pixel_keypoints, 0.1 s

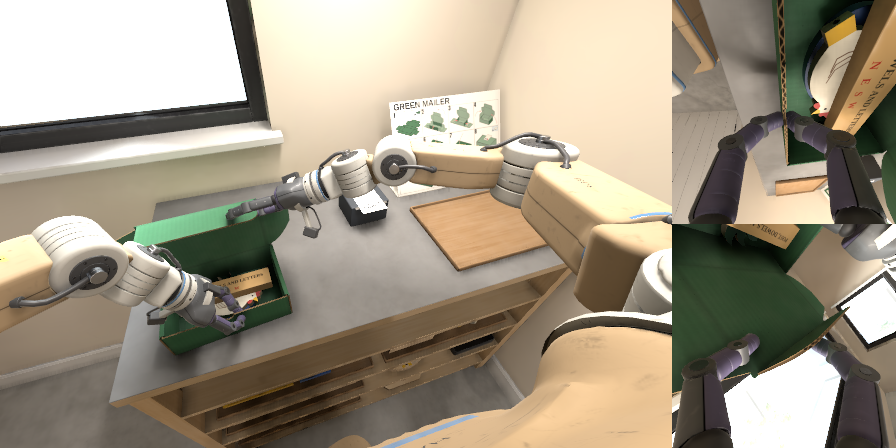R -182 -20 558, -91 29 29, -29 7 -96, 53, tips 0 -34 146, 0 36 147. L -196 185 565, 33 50 80, -38 -70 60, 0, tips 0 7 145, 0 -6 146. Base. Head -32 43. Camera 589, 0 -73 -69

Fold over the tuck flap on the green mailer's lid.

R463477541421497532402499547t500498500i500494499 L359609499402628499404641499t500477485i500533476 B500500500
